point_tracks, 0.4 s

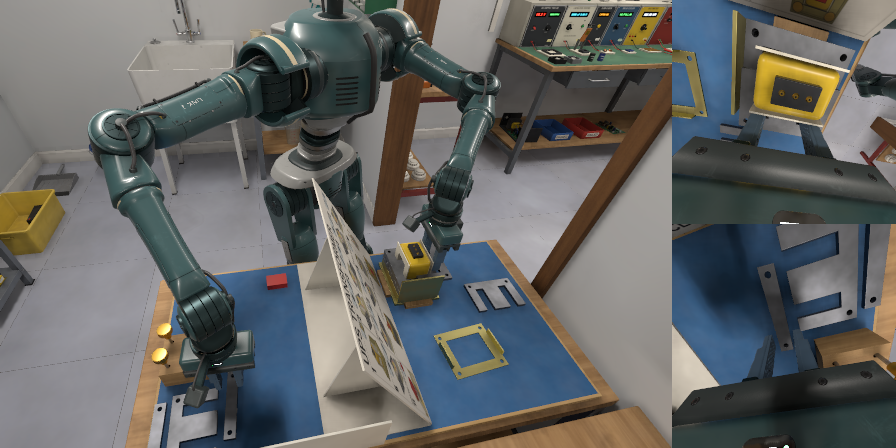R -195 285 641, -4 75 66, -99 8 -15, 27. L 224 77 830, -4 75 66, -20 -66 73, 47. Base. Camera 693, 4 -75 -66
0: (215.7, 344.6, 0.562)
1: (241.1, 377.1, 0.644)
2: (214.8, 380.9, 0.637)
10: (441.5, 217.2, 0.751)
11: (424.1, 245.8, 0.854)
12: (435.3, 266.2, 0.806)
base: (0.000, 0.000, 0.000)

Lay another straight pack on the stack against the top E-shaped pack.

0: (219.6, 351.4, 0.576)
1: (244.0, 382.3, 0.658)
2: (218.3, 386.1, 0.651)
10: (460.3, 213.0, 0.754)
11: (440.4, 242.0, 0.857)
12: (452.5, 262.1, 0.809)
